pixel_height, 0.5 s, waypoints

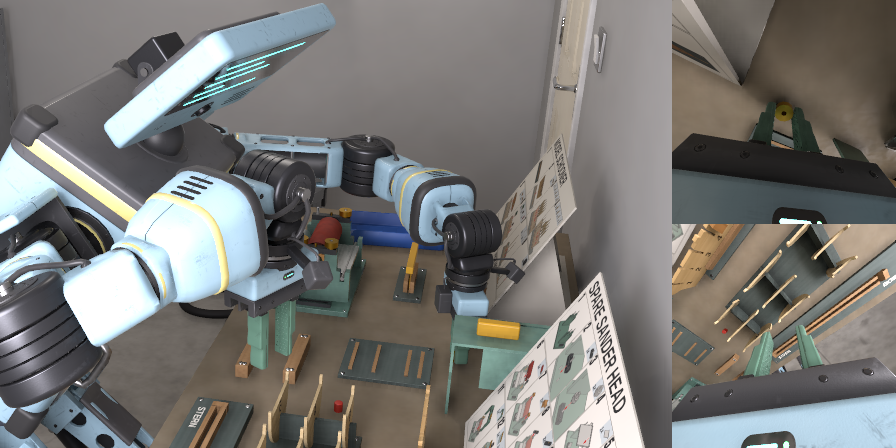R -53 545 922, 0 100 0, -62 0 -79, 32. L 232 732 1259, 0 100 0, 9 0 -100, 23. Base. Camera 752, 2 38 92, 100 -4 0

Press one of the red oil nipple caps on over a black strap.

R295396192498485498497 L441305082500500500492 B500500500
